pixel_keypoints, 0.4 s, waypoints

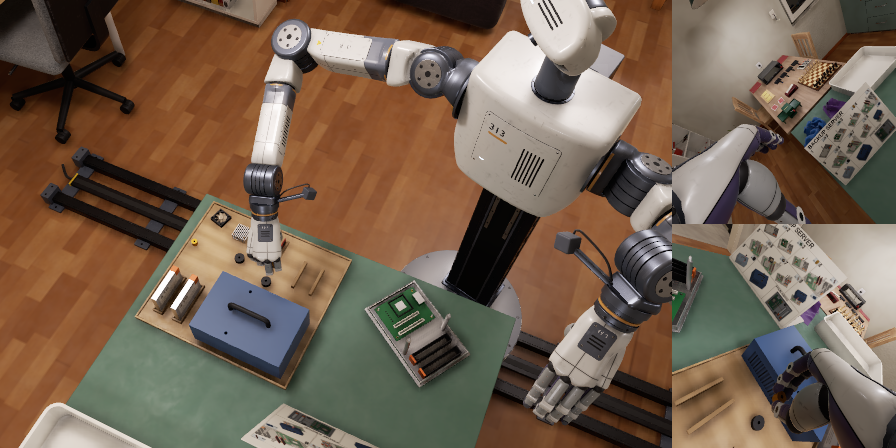R -147 92 1503, -2 51 86, 2 86 -51, 6, tips 15 35 124, 24 57 125, 6 56 125, -10 43 56, -22 42 51. L 313 214 912, -2 51 86, 62 -67 42, 96, tips 15 12 123, 21 -106 124, 4 -106 125, -13 -107 122, -28 -104 102. Base. Camera 1487, 3 -51 -86

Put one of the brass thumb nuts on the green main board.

R470532500468565498473574501t501515495i498493497m499493496r500500500l501499501 L744675500 B500500500
